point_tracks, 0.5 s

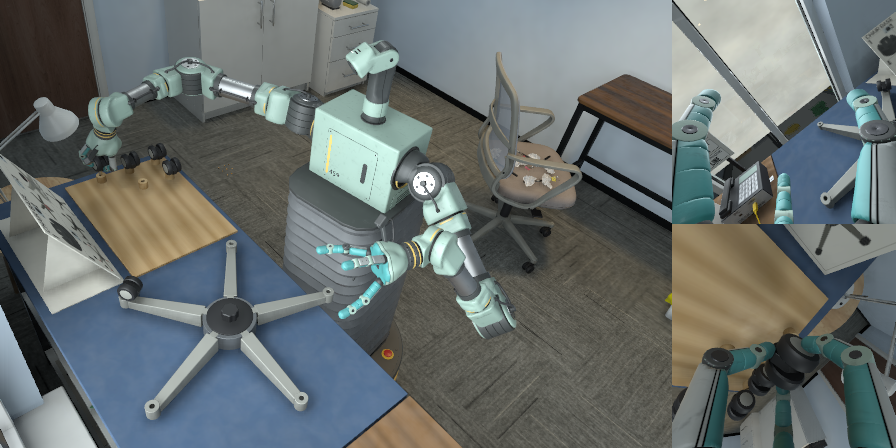R -712 -185 1652, -38 50 78, -65 -74 16, 39, tips 0 -19 144, 27 14 145, -29 15 146. L 4 106 1100, -92 24 -32, -40 -62 68, 142, tips 0 82 147, 71 -41 147, -71 -41 147. Base. Camera 1172, 12 -74 -66
0: (103.4, 137.9, 1.559)
1: (107.2, 169.4, 1.647)
2: (96.1, 155.4, 1.657)
3: (0.000, -0.019, 0.144)
4: (0.027, 0.014, 0.145)
5: (-0.029, 0.015, 0.146)
10: (389.3, 259.9, 1.138)
11: (321.8, 249.3, 1.155)
12: (353.8, 304.0, 1.045)
13: (0.000, 0.082, 0.147)
14: (0.071, -0.041, 0.147)
15: (-0.071, -0.041, 0.147)
base: (0.000, 0.000, 0.000)

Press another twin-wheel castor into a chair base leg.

0: (113.7, 151.7, 1.441)
1: (115.6, 185.2, 1.525)
2: (102.0, 177.1, 1.523)
3: (0.000, 0.001, 0.134)
4: (-0.005, -0.003, 0.127)
5: (0.004, -0.001, 0.128)
10: (389.1, 260.0, 1.138)
11: (321.6, 249.3, 1.155)
12: (353.6, 304.2, 1.045)
